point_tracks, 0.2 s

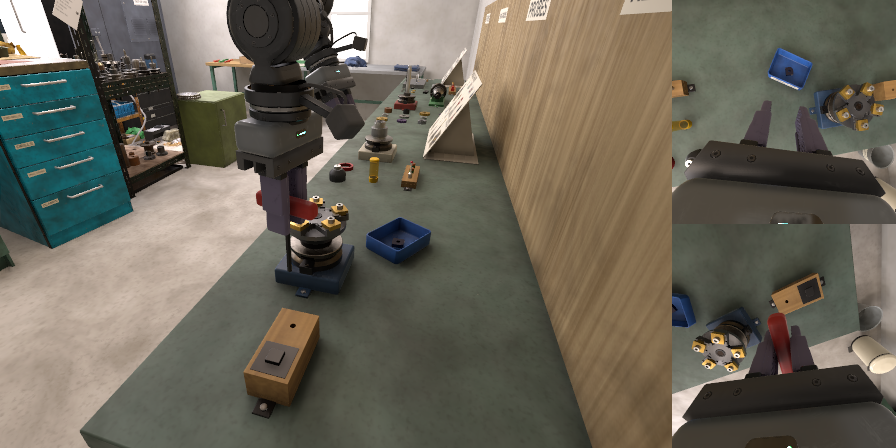R -61 -8 429, -2 87 50, -49 42 -76, 21. L 28 -204 734, 40 89 19, -56 41 -72, 36. Base. Camera 424, 1 -87 -50
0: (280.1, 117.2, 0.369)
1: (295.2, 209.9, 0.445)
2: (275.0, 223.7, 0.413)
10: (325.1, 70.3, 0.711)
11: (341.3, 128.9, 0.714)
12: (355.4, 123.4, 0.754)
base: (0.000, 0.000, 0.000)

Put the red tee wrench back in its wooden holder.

0: (280.6, 149.0, 0.378)
1: (290.5, 238.2, 0.446)
2: (282.4, 246.3, 0.429)
10: (325.6, 70.2, 0.711)
11: (341.8, 128.8, 0.714)
12: (355.9, 123.3, 0.754)
